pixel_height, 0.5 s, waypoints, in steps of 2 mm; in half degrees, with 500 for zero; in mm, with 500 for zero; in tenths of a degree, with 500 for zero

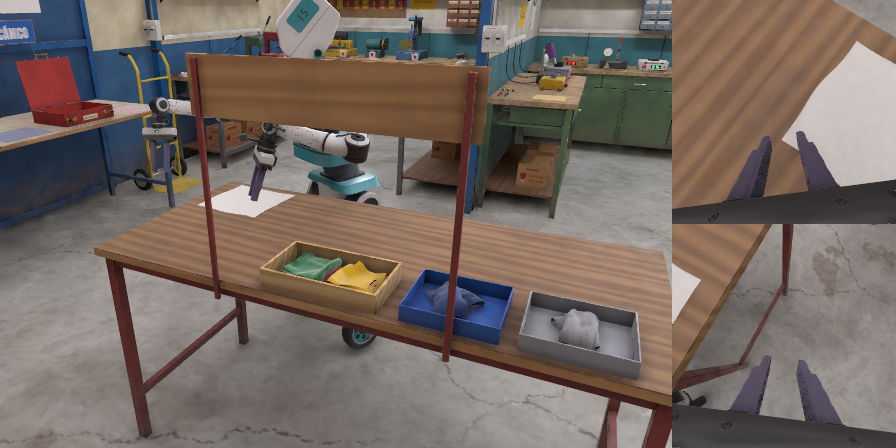R -720 633 2077, -1 95 -31, -99 3 12, 39. L -296 638 1776, -30 95 -6, -30 -3 95, 38. Base. Camera 1523, 0 39 92, 100 0 0

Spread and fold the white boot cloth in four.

R160169445500499500500 L242194442500506501500 B483500537
